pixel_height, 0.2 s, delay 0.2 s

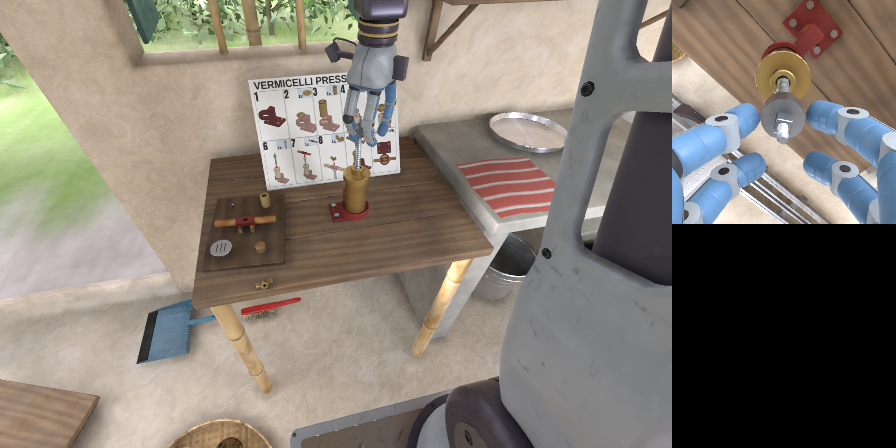R 62 279 513, 0 100 1, 51 0 86, 28, tips 18 -22 147, 18 22 147, -18 20 146, -18 -21 146. Camera 568, 0 72 70, 100 0 0

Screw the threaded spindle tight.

R367127289501399499501t500500500i500500500m500501500r500499500
